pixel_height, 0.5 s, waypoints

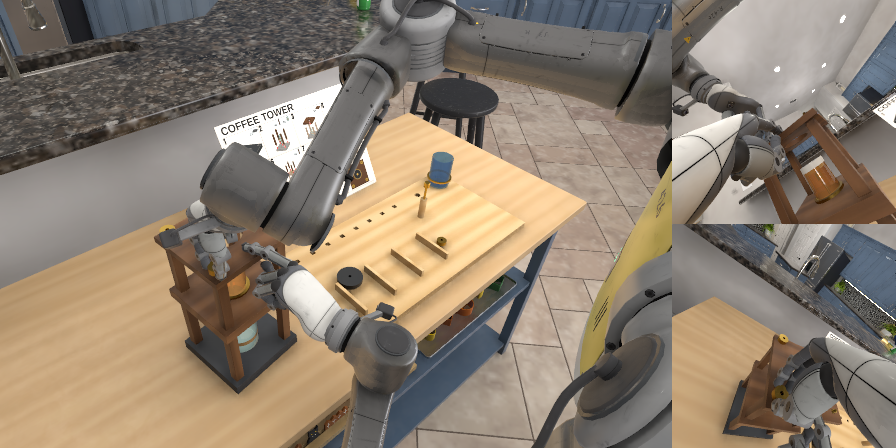R -166 514 502, -1 100 -2, -53 1 85, 15, tips 16 35 134, 27 66 136, 7 66 134, -11 45 61. L -106 585 523, -75 49 44, 43 87 -24, 0, tips 27 -85 102, 31 -119 131, 5 -44 70, -11 -40 63. Base. Camera 836, 2 65 76, 100 -2 0

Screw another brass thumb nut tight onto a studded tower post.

R215265320501493499506t500496499i499504499m500504499r500499502 L260288246498500499500t500499500i498519505m500500499r500500500 B500500500
